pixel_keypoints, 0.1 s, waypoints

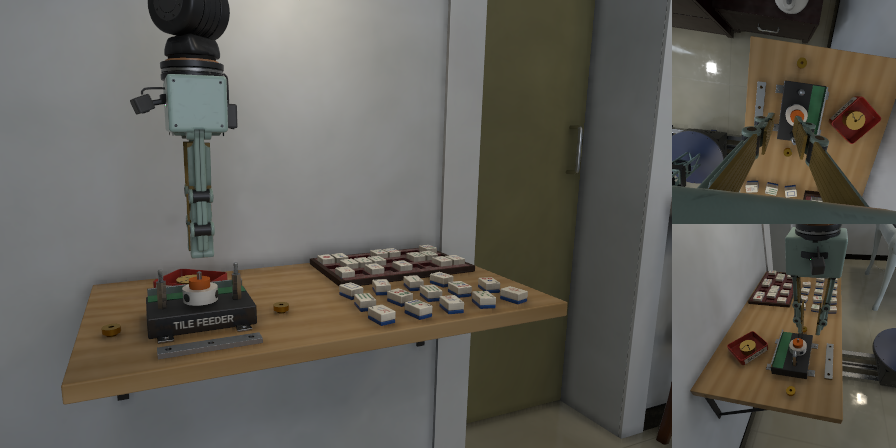R -212 22 768, -1 98 19, -36 -18 92, 38. Camera 312, 0 -98 -18

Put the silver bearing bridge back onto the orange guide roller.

R367446432373575431368560436
